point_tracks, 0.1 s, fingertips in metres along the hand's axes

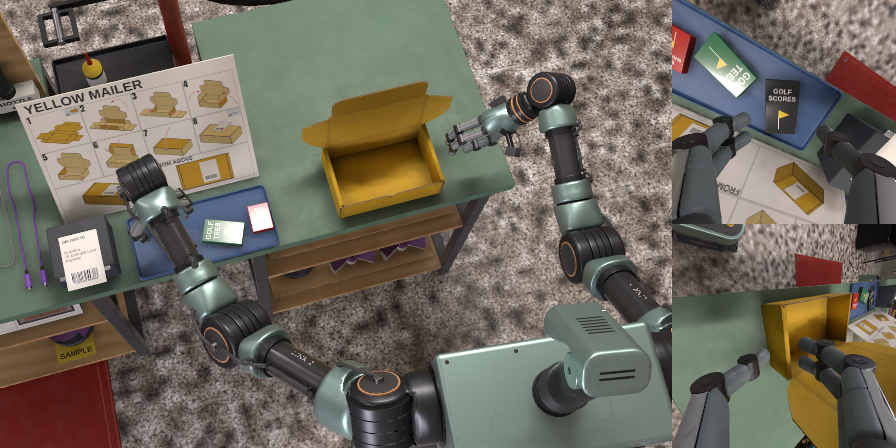R 258 -160 1792, -63 39 67, -74 -5 -67, 31, tips 0 -24 145, 12 24 147, -12 23 146. L -345 0 1732, -3 33 94, -75 61 -24, 72, tips 0 45 146, 12 -44 146, -12 -44 147. Base. Camera 2583, 4 -34 -94
0: (504.3, 118.2, 1.712)
1: (468.0, 146.7, 1.809)
2: (452.0, 144.1, 1.776)
3 thumb: (0.000, -0.024, 0.145)
4 index: (0.012, 0.024, 0.147)
5 middle: (-0.012, 0.023, 0.146)
10: (152.2, 201.4, 1.619)
11: (143.6, 237.1, 1.721)
12: (180.7, 208.9, 1.743)
13 thumb: (0.000, 0.045, 0.146)
14 index: (0.012, -0.044, 0.146)
15 middle: (-0.012, -0.044, 0.147)
base: (0.000, 0.000, 0.000)

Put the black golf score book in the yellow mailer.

0: (504.4, 117.9, 1.713)
1: (468.1, 146.6, 1.810)
2: (452.1, 143.9, 1.776)
4 index: (0.012, 0.023, 0.147)
10: (154.6, 204.0, 1.639)
11: (146.1, 239.0, 1.741)
12: (182.5, 211.3, 1.763)
13 thumb: (0.000, 0.045, 0.145)
14 index: (0.012, -0.043, 0.146)
